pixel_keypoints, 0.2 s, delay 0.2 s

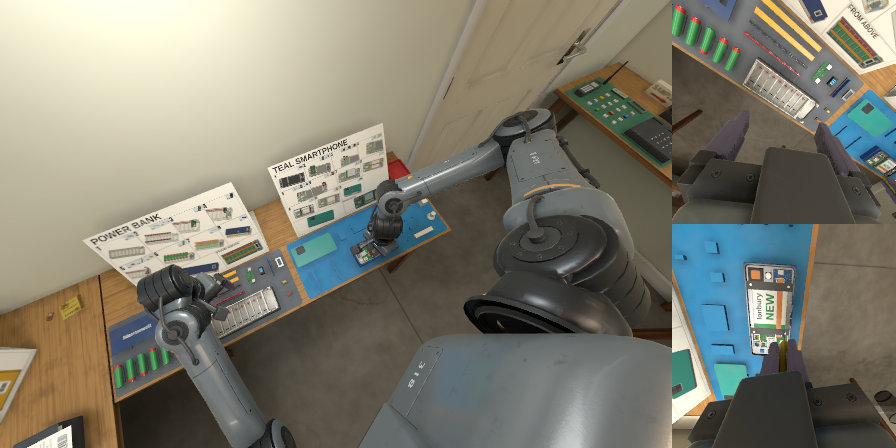R 134 87 841, 0 41 91, 65 70 -31, 13. L -317 204 653, 0 41 91, 62 -72 32, 94. Base. Head -52 66. Camera 901, 0 -41 -91

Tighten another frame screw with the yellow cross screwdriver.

R544521503535536500541542505 L356604500 B500500500
